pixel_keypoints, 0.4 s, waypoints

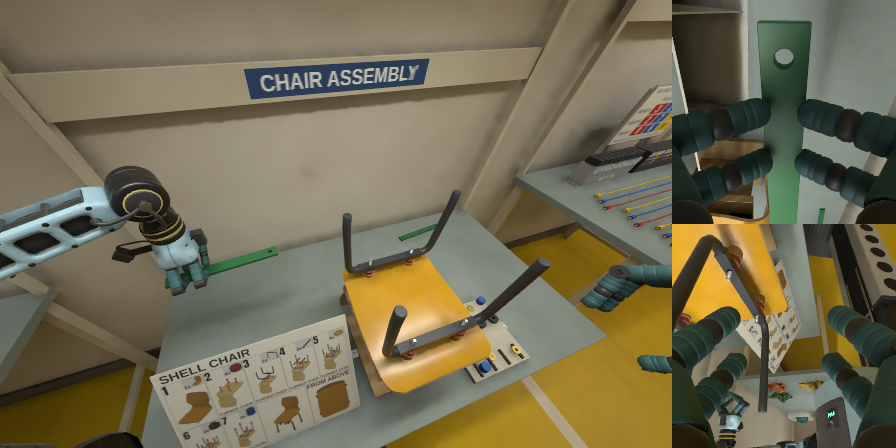R 361 130 275, -45 66 60, 7 69 -72, 55, tips 18 -36 131, 19 36 131, -19 36 131, -19 -36 131. L -297 113 489, 0 72 69, -39 -64 66, 13, tips 19 15 107, 19 -15 107, -19 -15 107, -19 15 107. Base. Camera 1504, 0 -72 -69

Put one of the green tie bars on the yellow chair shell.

R902580501760610506825711494i500500500m500500500r500500500 L336521501364570492364581510t500490493i500517485m500518483r500484486 B486396582
